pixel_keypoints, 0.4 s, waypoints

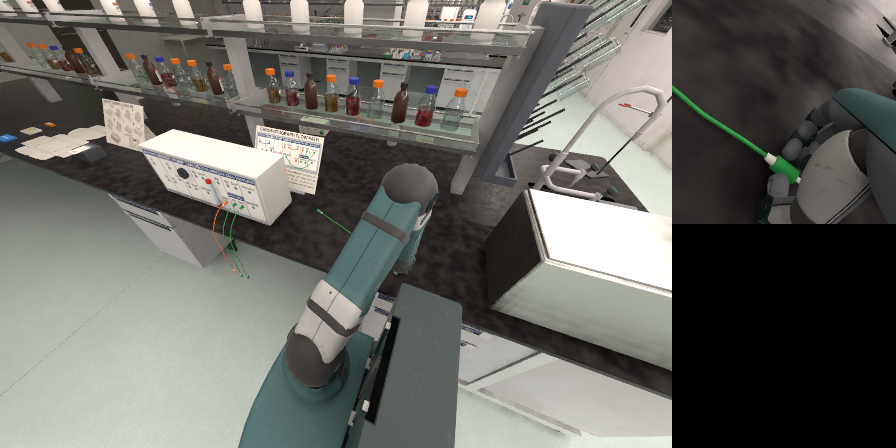R 263 187 921, -6 65 76, 73 -49 48, 8, tips 17 30 105, 18 62 106, 6 43 72. Base. Head -66 46. Camera 1595, 0 -70 -72

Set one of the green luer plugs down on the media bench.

R573535481560565480566556486t500497502i499506503m500499502 B500500500 E501500
